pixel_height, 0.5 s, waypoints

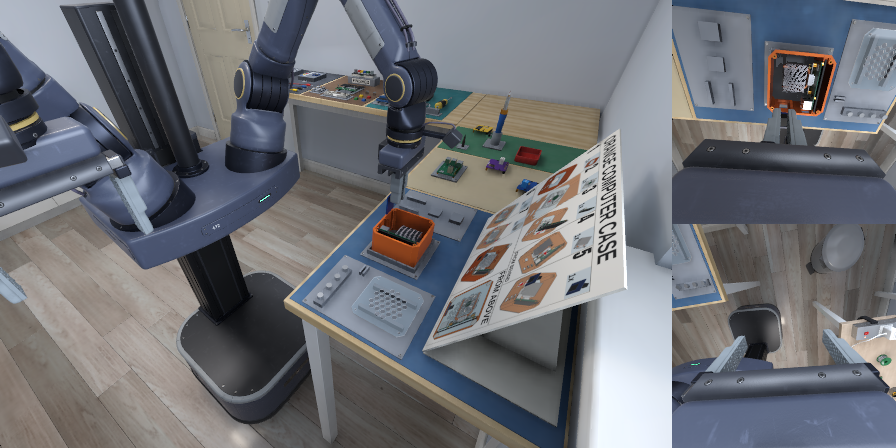R -269 211 230, 0 100 0, -62 0 -78, 110. L 118 365 546, 0 100 0, -57 0 -82, 9. Base. Camera 484, -2 62 78, 100 4 0

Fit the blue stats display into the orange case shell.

R083250273 L396200105500501500497 B500500500
